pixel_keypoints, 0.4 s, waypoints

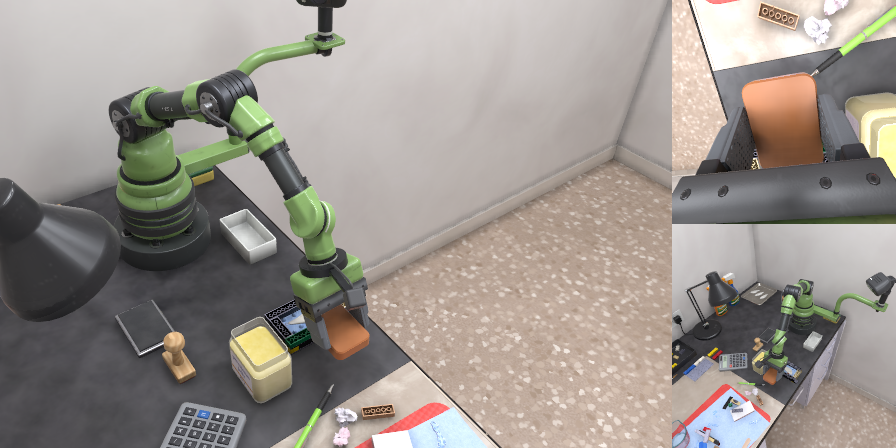R 6 153 931, 21 90 38, -81 38 -45, 60. Camera 807, 2 -77 -63

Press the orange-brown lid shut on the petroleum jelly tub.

R421540470461636467419667470
